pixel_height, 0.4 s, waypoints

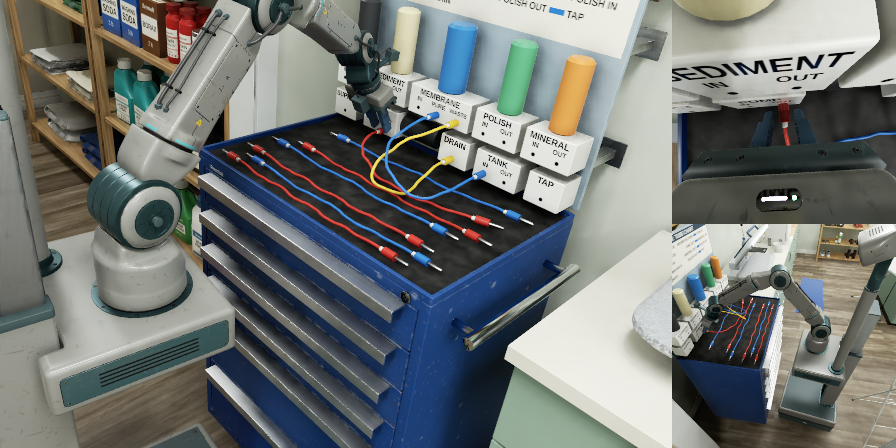R 150 531 1366, 37 86 34, 68 0 -73, 29. Base. Camera 588, 4 51 86, 100 -8 0

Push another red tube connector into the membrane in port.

R406100157500546500500 B500500500
